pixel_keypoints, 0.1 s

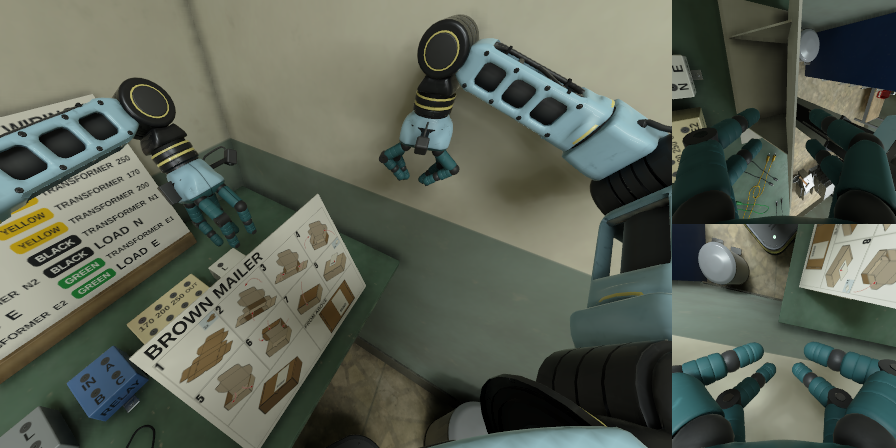R 154 -87 504, 0 71 71, -94 -25 25, 33, tips 19 -24 109, 19 24 109, -19 17 131, -19 -17 131. L -185 17 452, 42 81 41, 72 -2 -69, 49, tips 19 33 131, 19 -32 131, -19 -32 131, -19 32 131. Base. Head -22 45. Camera 625, 0 -71 -71

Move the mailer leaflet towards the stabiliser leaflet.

R591344500i500500500m500499500r500501500 L360435513410523516395522507t500495500i500505500m500505500r500495500
